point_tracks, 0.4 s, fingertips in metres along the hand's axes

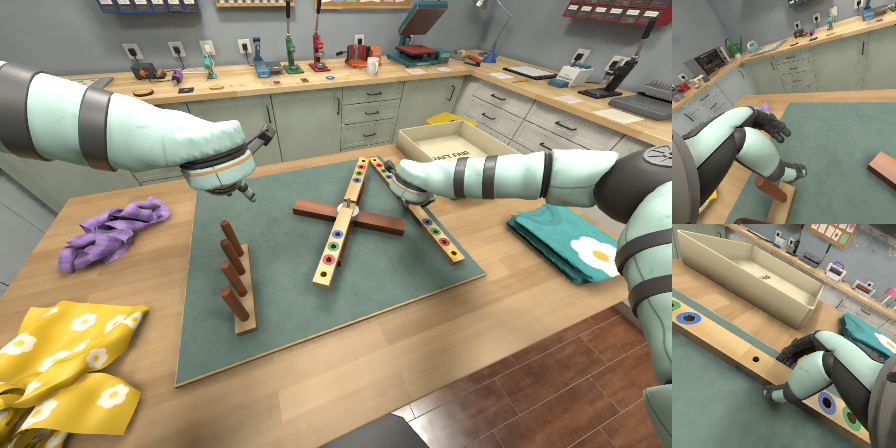R 218 -53 633, -13 39 91, 94 -24 23, 35, tips 13 15 105, 20 63 105, 5 64 105. L -192 -62 448, 16 35 92, 90 33 -28, 43, tips 12 -12 105, 20 -67 106, 5 -67 105. Base. Head -5 37. Camera 455, 1 -68 -74
0: (434.7, 180.5, 0.523)
1: (403.5, 206.4, 0.627)
2: (420.5, 202.1, 0.640)
3 thumb: (0.013, 0.015, 0.105)
4 index: (0.020, 0.063, 0.105)
5 middle: (0.005, 0.064, 0.105)
10: (194.3, 154.4, 0.337)
11: (251.4, 196.8, 0.439)
12: (226.9, 187.8, 0.457)
13 thumb: (0.012, -0.012, 0.105)
14 index: (0.020, -0.067, 0.106)
15 middle: (0.005, -0.067, 0.105)
base: (0.000, 0.000, 0.000)
head: (-0.080, 0.639)

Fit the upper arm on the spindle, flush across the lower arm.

0: (434.6, 180.7, 0.524)
1: (407.2, 205.6, 0.630)
2: (416.7, 203.2, 0.637)
3 thumb: (0.016, 0.051, 0.092)
4 index: (0.018, 0.043, 0.100)
5 middle: (0.005, 0.045, 0.100)
10: (194.0, 154.2, 0.337)
11: (251.3, 196.7, 0.439)
12: (226.7, 187.6, 0.457)
14 index: (0.020, -0.068, 0.106)
15 middle: (0.005, -0.068, 0.105)
head: (-0.079, 0.637)
